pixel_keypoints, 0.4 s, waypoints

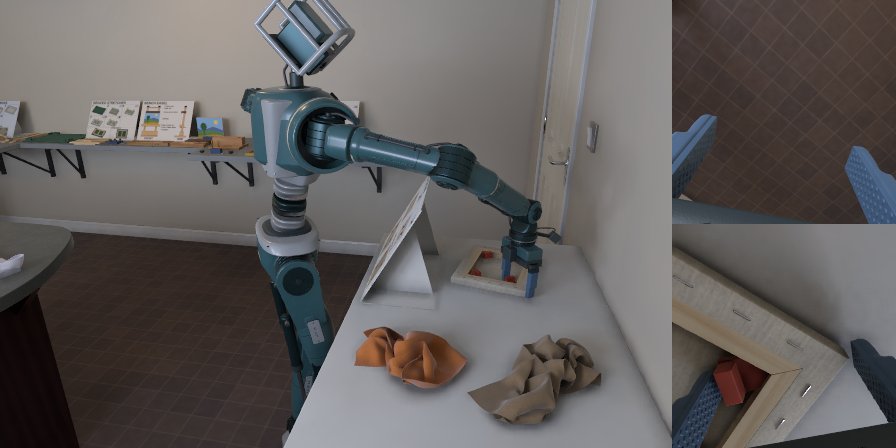R 485 161 1320, 3 94 35, 28 33 -90, 94. L -129 -233 2160, 2 94 35, -26 -33 91, 94. Base. Camera 649, -3 -94 -35

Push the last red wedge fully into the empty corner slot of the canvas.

R685514494668565494693592494 B500500500
